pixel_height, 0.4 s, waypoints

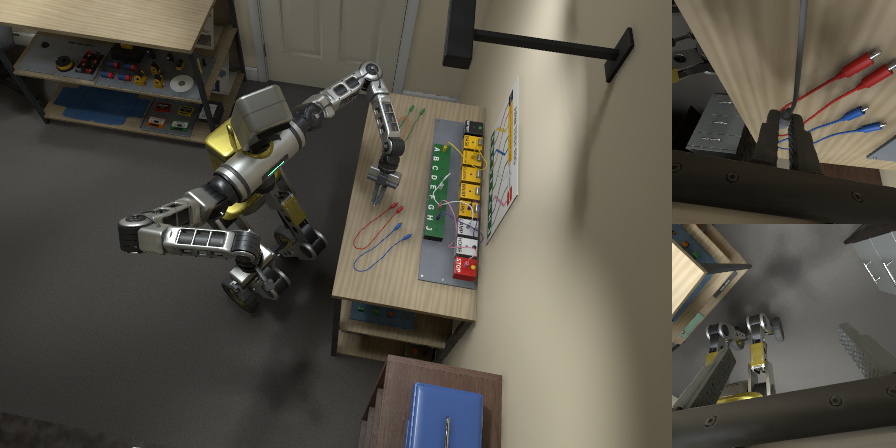R -185 1299 556, 0 100 0, -64 0 -77, 110. L 188 1567 995, -22 85 -48, 91 0 -42, 12. Base. Camera 1634, 2 87 49, 100 -3 0

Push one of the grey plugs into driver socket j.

R255280335 L399211116540531474488 B500500500
